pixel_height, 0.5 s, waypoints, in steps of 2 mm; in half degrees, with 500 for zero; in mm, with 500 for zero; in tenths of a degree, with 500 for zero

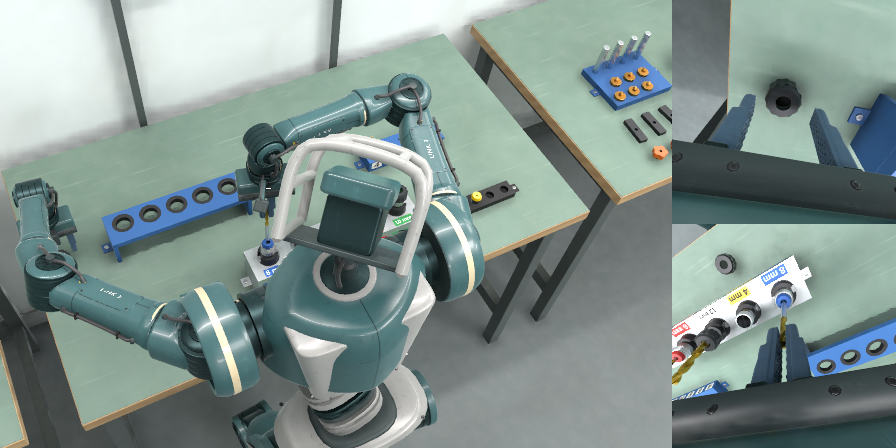R -70 1254 890, 0 100 0, -98 0 -20, 7. L -543 1458 905, 0 100 0, 90 0 44, 58. Base. Camera 2307, 5 82 57, 100 -6 0

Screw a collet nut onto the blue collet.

R265214518500500500494 L060257409500500501475 B500500500
